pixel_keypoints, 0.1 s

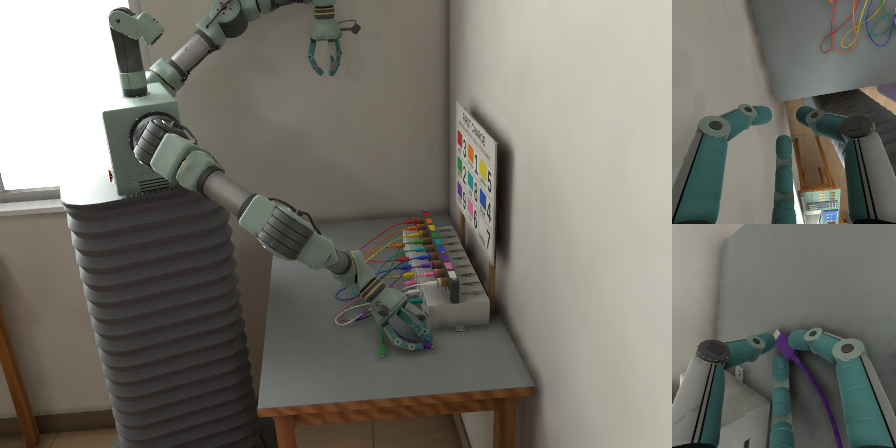R 203 272 1594, 70 70 -13, -49 61 62, 19, tips 0 -19 145, 16 5 144, -16 5 144. L -22 -456 2027, 7 92 39, 37 34 -86, 30, tips 0 23 147, 20 -11 147, -20 -11 147. Camera 902, -7 -92 -39

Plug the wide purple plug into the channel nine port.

R549620500588672504583678497t500510495i487497494m513496494 L490207500496272498489268502t500500500i501500500m500500500
